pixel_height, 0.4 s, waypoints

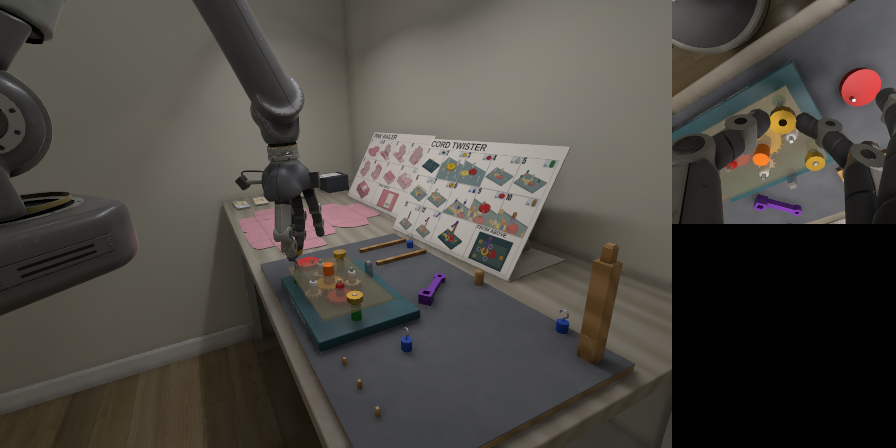R -105 259 659, 1 100 1, 18 -1 98, 24, tips 0 -26 176, 30 95 176, 0 21 178, -30 94 176. Base. Camera 374, -2 32 95, 100 8 0

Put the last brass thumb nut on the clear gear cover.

R293247110499498501485t500504499i500500500m500492497r500500500 B500500500
